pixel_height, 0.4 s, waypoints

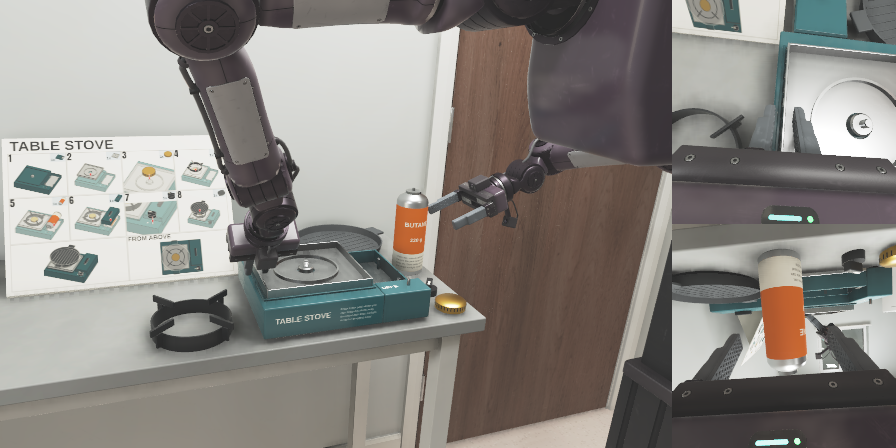R 251 357 1120, -87 38 -31, 33 0 -94, 96. L -126 393 892, -20 76 61, 94 -2 33, 19. Base. Camera 476, 1 33 95, 100 -4 0

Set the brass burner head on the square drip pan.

R444214119 L258255105500500500542 B500500500
